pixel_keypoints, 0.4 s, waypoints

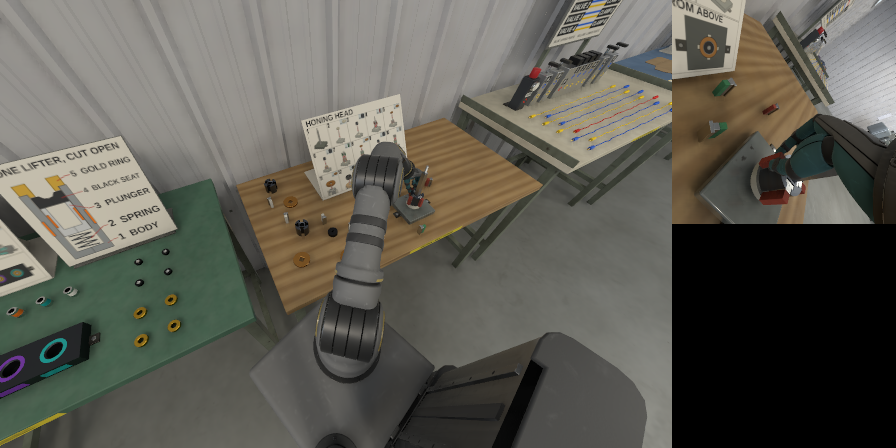R 280 -129 916, 13 66 74, 87 -44 24, 0, tips 13 31 105, 13 50 106, 5 37 57. Base. Camera 732, 0 -61 -80

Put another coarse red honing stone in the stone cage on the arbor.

R578408505571451503577446506t500499500i500501500m500500501
